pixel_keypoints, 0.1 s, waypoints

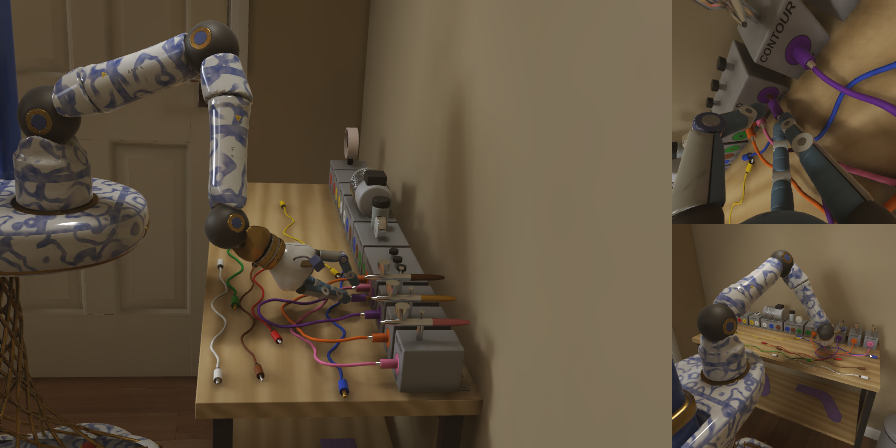R 10 127 1431, 76 49 43, -59 79 15, 15, tips 0 -32 147, 1 1 152, -12 1 152. Base. Camera 660, 6 -93 -35

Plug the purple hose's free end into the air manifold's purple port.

R444557500503591500490616500t500500500i486493493m513495495 B500500500
